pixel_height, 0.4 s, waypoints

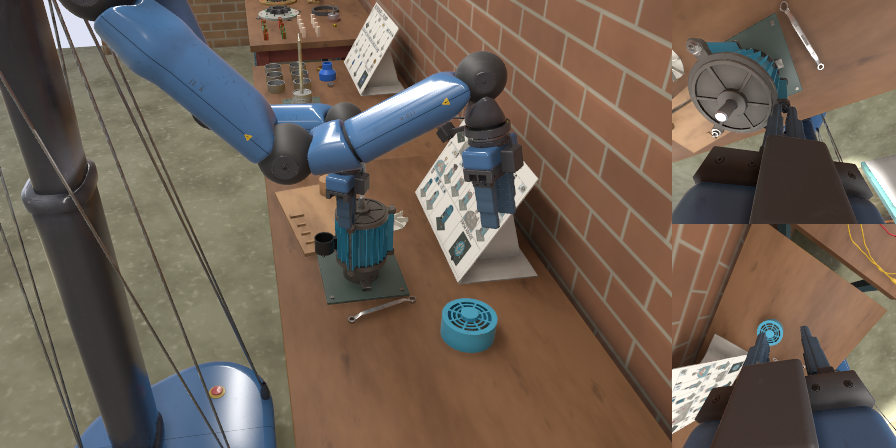R 252 540 848, 20 97 -17, -64 0 -77, 46. L 8 710 1097, 1 100 -1, -42 0 -91, 8. Base. Camera 906, -1 55 84, 100 2 0

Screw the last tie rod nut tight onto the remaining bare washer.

R497212366 L348218196501610500497 B500500500
